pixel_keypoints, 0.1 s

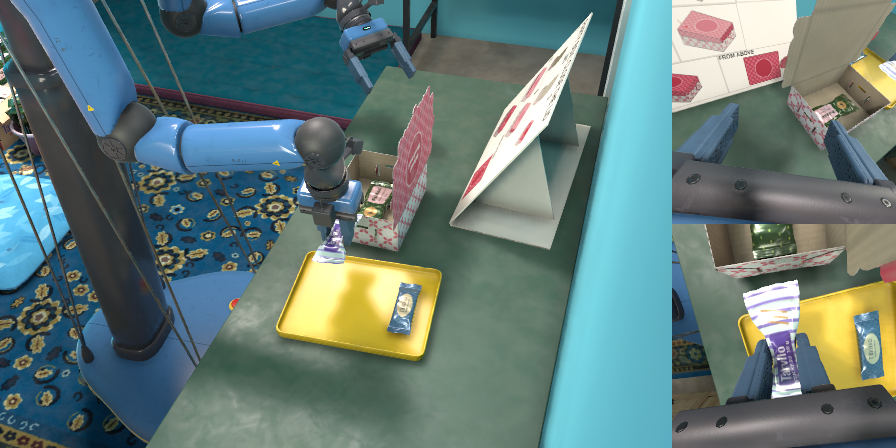R 3 16 1259, 12 60 79, 95 17 -27, 29. L 107 -296 1501, 47 86 -21, -85 38 -36, 94. Base. Camera 956, -5 -75 -66

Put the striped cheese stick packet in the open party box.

R497414524493478522517486523 L523211500 B500500500
